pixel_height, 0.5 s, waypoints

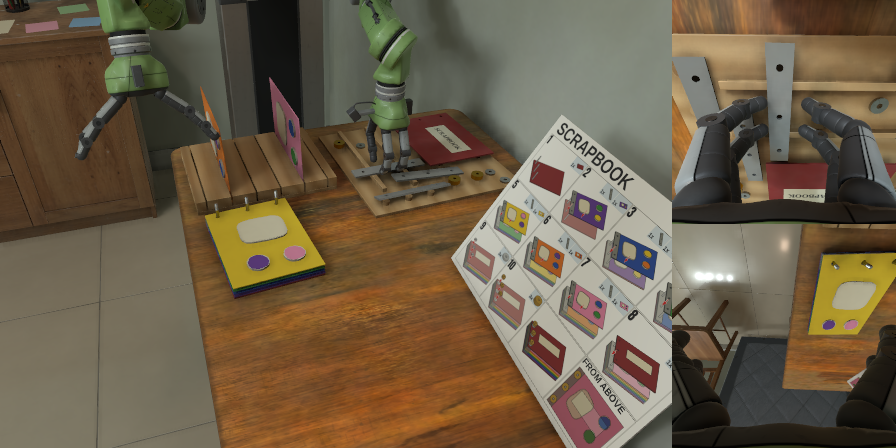R -299 453 816, 10 94 -33, 93 3 38, 126, tips 18 -101 127, 18 102 129, -18 101 129, -18 -102 128. L 107 619 1072, 0 100 0, -33 0 94, 37, tips 18 27 147, 18 -27 147, -18 -27 147, -18 26 147. Base. Camera 654, 0 59 81, 100 0 0

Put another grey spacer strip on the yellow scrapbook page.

R151151200501500500500t500500500i500500500m500501499r500500500 L384162028500500500501t500500500i500500500m500500500r500500500 B500500500
